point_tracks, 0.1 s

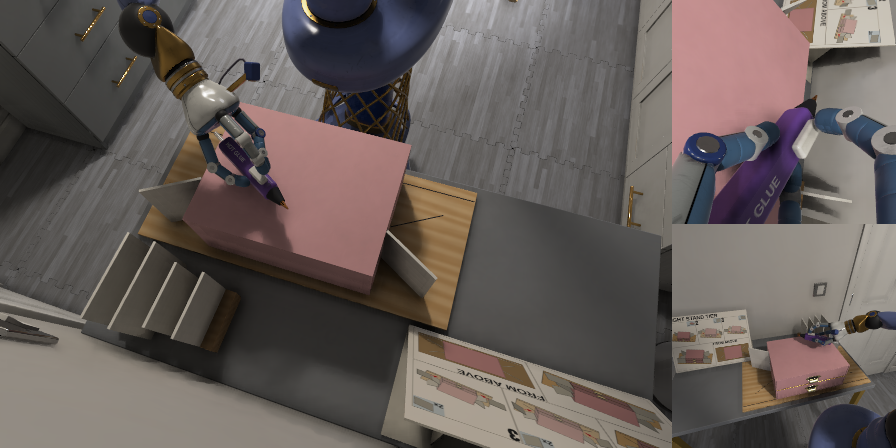R -126 -90 675, 60 77 23, -48 57 -67, 35, tips 0 -13 147, 30 18 147, -21 19 146. Base. Camera 807, -4 -36 -93
0: (206.0, 104.0, 0.647)
1: (266.3, 158.7, 0.693)
2: (245.5, 175.3, 0.656)
3: (0.000, -0.013, 0.147)
4: (0.030, 0.018, 0.147)
5: (-0.021, 0.019, 0.146)
base: (0.000, 0.000, 0.000)

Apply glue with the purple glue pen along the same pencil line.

0: (179.9, 87.0, 0.648)
1: (238.3, 144.8, 0.697)
2: (222.8, 157.0, 0.671)
3: (0.000, 0.001, 0.140)
5: (-0.008, 0.004, 0.139)
